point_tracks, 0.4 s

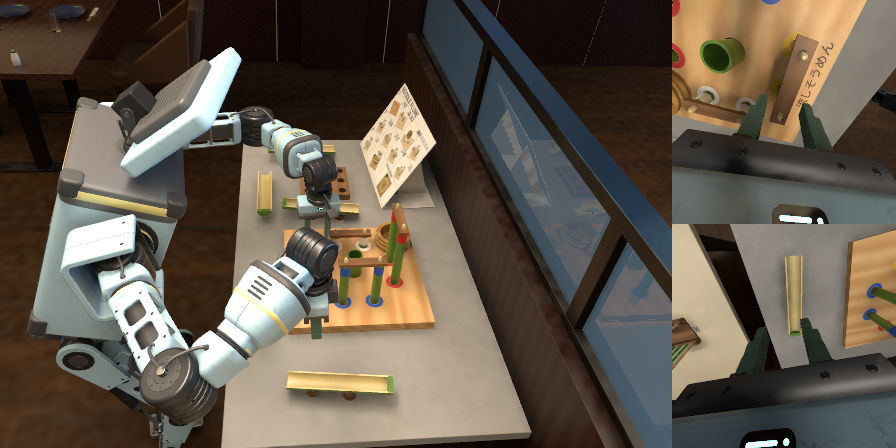R -41 200 1126, 1 73 69, -9 -69 72, 42. L -52 26 1556, -5 76 64, -98 8 -18, 42. Base. Camera 1193, 5 -77 -64
0: (312.8, 283.3, 1.043)
1: (315.8, 334.8, 1.104)
2: (313.7, 309.9, 1.148)
10: (317.7, 198.1, 1.479)
11: (305.4, 233.2, 1.551)
12: (327.3, 231.4, 1.562)
base: (0.000, 0.000, 0.000)

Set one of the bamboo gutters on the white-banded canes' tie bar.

0: (312.8, 283.1, 1.043)
1: (315.8, 334.6, 1.104)
2: (313.8, 309.7, 1.148)
10: (322.2, 180.3, 1.517)
11: (305.8, 218.8, 1.576)
12: (334.7, 210.8, 1.611)
